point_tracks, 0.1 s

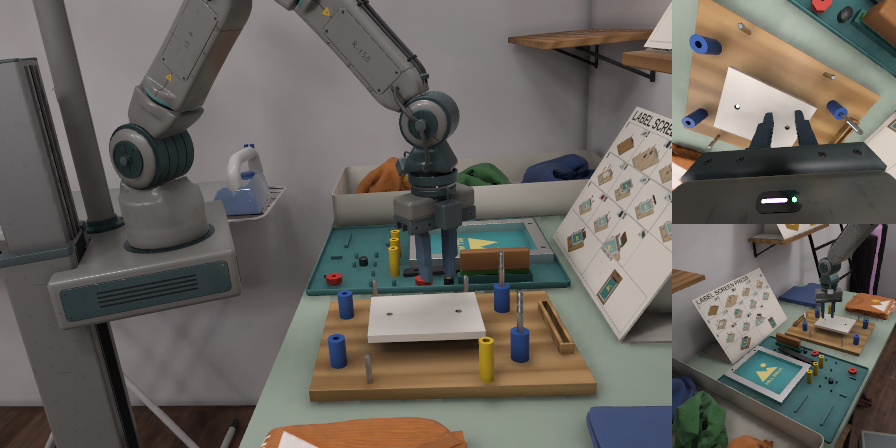R 152 68 846, 11 94 31, 90 -22 37, 30. Base. Camera 1256, -10 -94 -32
0: (432.6, 191.2, 0.809)
1: (422.5, 272.8, 0.837)
2: (450.6, 264.2, 0.856)
base: (0.000, 0.000, 0.000)

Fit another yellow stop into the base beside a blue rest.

0: (418.3, 181.5, 0.866)
1: (409.2, 258.1, 0.894)
2: (435.8, 250.4, 0.913)
